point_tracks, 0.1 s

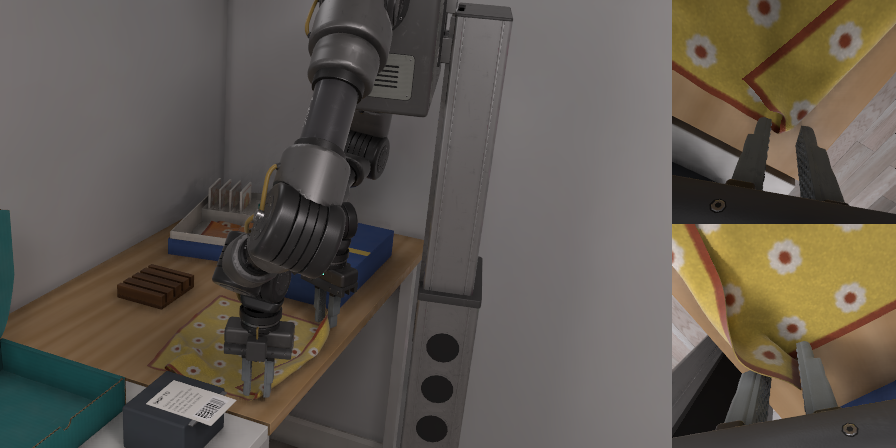R -20 189 1648, -8 93 36, -73 -30 62, 23. L -133 278 1397, -7 93 36, 100 9 -2, 23. Base. Camera 1560, 7 -93 -36
0: (329.4, 262.5, 1.605)
1: (332.8, 321.3, 1.635)
2: (317.3, 313.3, 1.661)
10: (259.3, 324.2, 1.354)
11: (268.9, 387.9, 1.397)
12: (243.8, 385.5, 1.398)
base: (0.000, 0.000, 0.000)

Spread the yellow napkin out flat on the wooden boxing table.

0: (329.6, 261.9, 1.604)
1: (333.7, 321.0, 1.633)
2: (316.9, 312.4, 1.662)
10: (259.2, 323.4, 1.353)
11: (270.0, 387.3, 1.396)
12: (242.6, 384.7, 1.397)
